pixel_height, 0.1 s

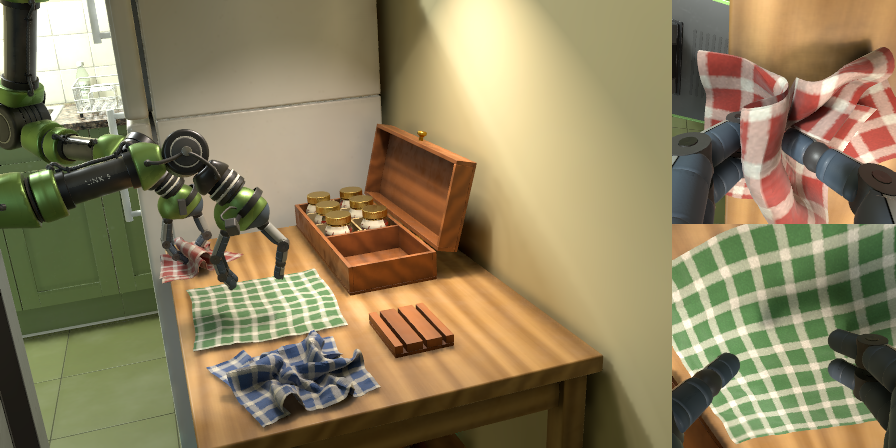R -169 444 1047, 8 100 0, -100 8 -3, 63, tips 0 -41 145, 12 39 147, -12 39 147. L -345 500 1306, 1 100 0, 94 -1 34, 0, tips 0 6 140, 12 -9 144, -12 -9 144. Base. Camera 522, -2 33 94, 100 7 0

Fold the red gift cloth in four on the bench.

R254273078500500500501t500500500i500500500 L186255021500506500500t500482490i500518492m500517492
